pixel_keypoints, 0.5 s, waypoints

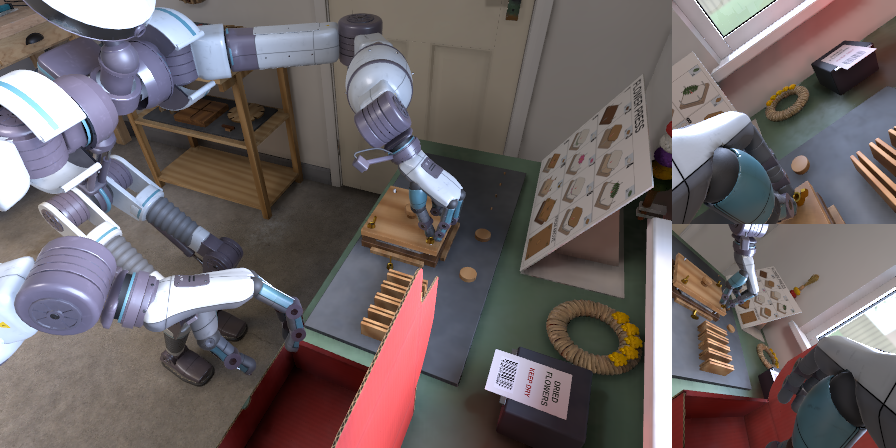R -94 167 619, 48 77 41, 83 -55 6, 46, tips 22 25 153, 30 92 154, 6 91 154. L 203 14 936, 12 76 63, -86 -24 46, 0, tips 22 -48 153, 26 -65 155, 8 -56 79. Base. Camera 740, -7 -74 -67

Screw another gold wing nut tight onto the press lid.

R377588500408705500452661500t500500500i500501500m500500500 L600437499593507501604513496t503491497i501509497m500500500 B500500500
